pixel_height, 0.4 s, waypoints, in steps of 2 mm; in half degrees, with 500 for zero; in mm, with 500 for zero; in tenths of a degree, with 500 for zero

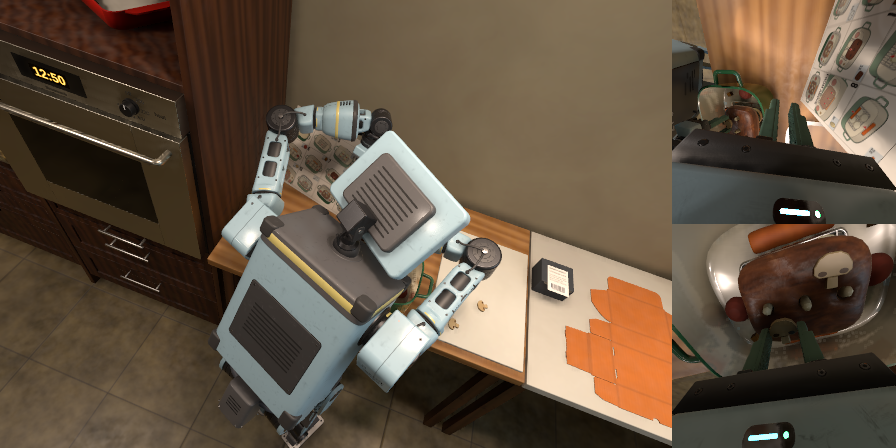R 248 1110 739, 0 100 0, 93 0 -38, 37. L 210 968 1012, -25 95 -19, 52 30 80, 15. Base. Camera 2081, 12 77 63, 99 -15 0

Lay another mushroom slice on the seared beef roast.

R358266478500500500515 L353173557 B500500500
